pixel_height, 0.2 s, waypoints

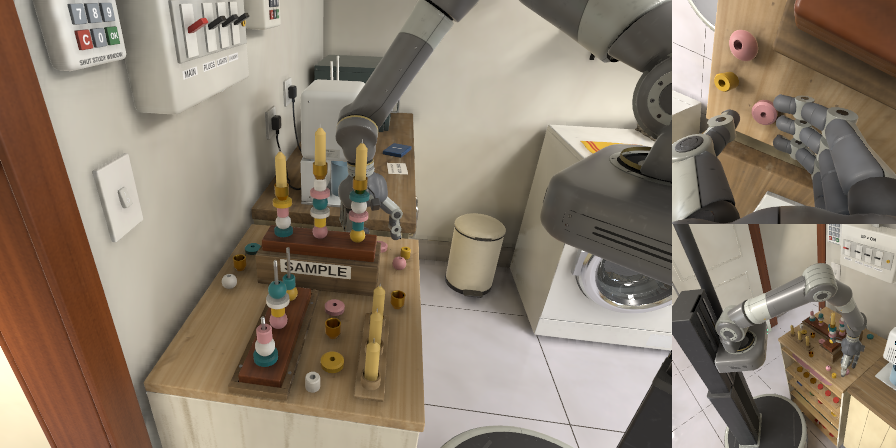R 86 527 885, 13 99 2, -97 13 -19, 50, tips 0 -73 176, 30 -4 167, 0 0 171, -30 -4 167. Base. Camera 564, 1 48 87, 100 -2 0

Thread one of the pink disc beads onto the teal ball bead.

R366242022500500500499t500501500i500500500m500500500r500500500 B500500500
